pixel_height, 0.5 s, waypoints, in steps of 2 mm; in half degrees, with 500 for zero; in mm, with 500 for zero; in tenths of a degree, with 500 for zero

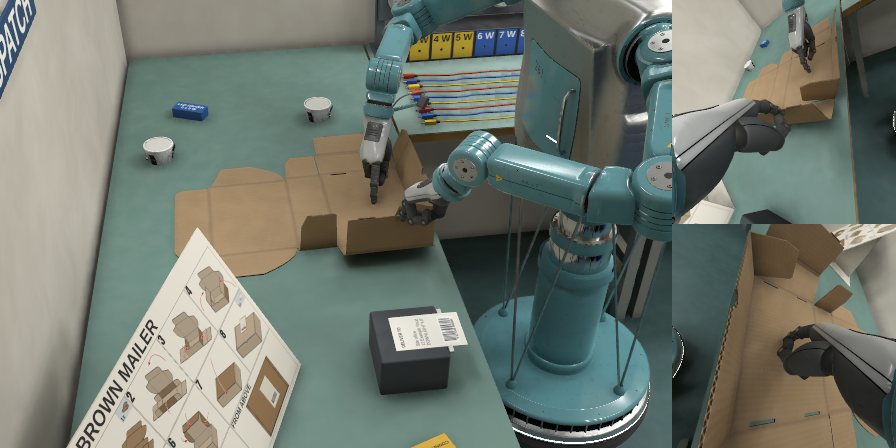R 82 968 1482, 8 98 19, -39 21 -90, 0, tips 33 78 94, 29 111 121, 6 40 64. L 151 868 1146, 5 100 -5, 73 -7 -68, 0, tips 33 -78 94, 32 -115 119, 5 -41 64. Base. Camera 1753, -1 59 81, 100 1 0

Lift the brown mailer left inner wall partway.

R378181385507500497500t501500501i500493503m500500500 L416206448500500500500i498501501m500500500 B500500500
